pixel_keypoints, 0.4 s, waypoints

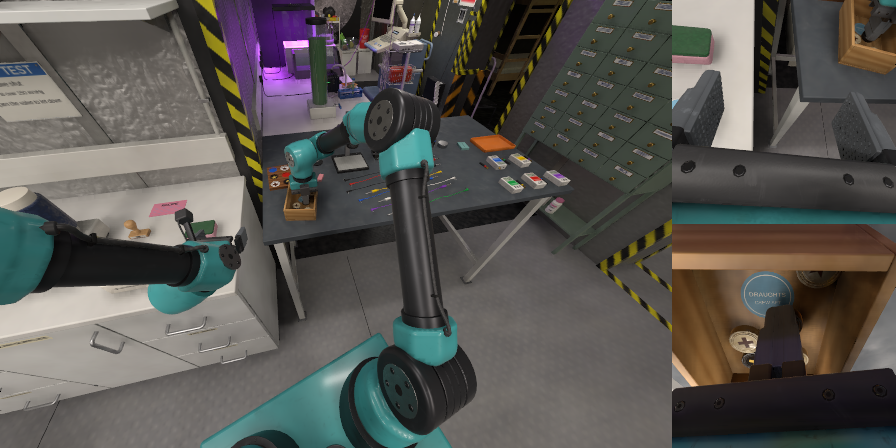R -117 -97 863, -1 66 76, 98 -15 14, 0. L -294 33 580, -8 -42 90, 100 -7 6, 94. Camera 604, 0 -66 -75

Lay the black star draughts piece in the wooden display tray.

R465423503465461503470460503
